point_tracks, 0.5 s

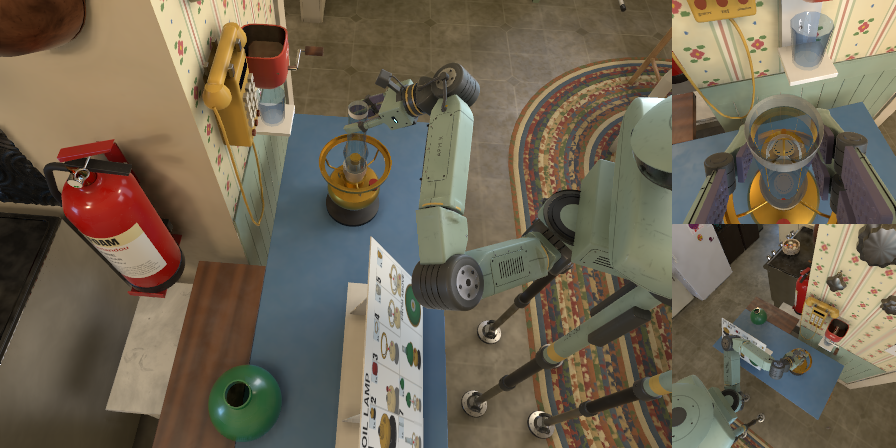R 45 -232 1050, -72 9 69, 34 -82 46, 42. Base. Camera 1153, 0 -49 -87
0: (399.5, 104.0, 0.967)
1: (350.7, 128.4, 1.035)
2: (359.7, 108.2, 1.064)
base: (0.000, 0.000, 0.000)

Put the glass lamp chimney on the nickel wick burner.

0: (398.8, 107.2, 0.975)
1: (351.4, 129.2, 1.046)
2: (358.6, 112.9, 1.069)
